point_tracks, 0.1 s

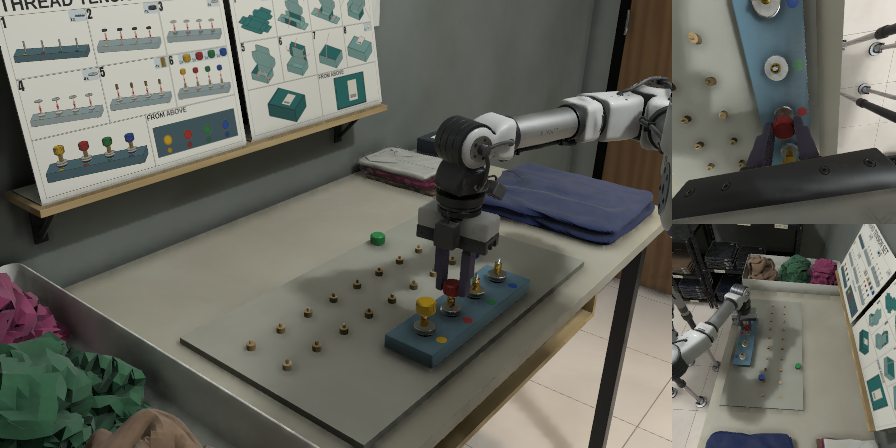R 177 91 1054, -1 91 41, 81 24 -53, 27. Base. Camera 597, 0 -92 -40
0: (458.0, 210.3, 1.005)
1: (438.1, 278.8, 1.066)
2: (466.1, 287.7, 1.041)
base: (0.000, 0.000, 0.000)

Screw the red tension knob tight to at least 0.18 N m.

0: (458.8, 210.1, 1.005)
1: (444.7, 277.6, 1.069)
2: (459.8, 288.8, 1.038)
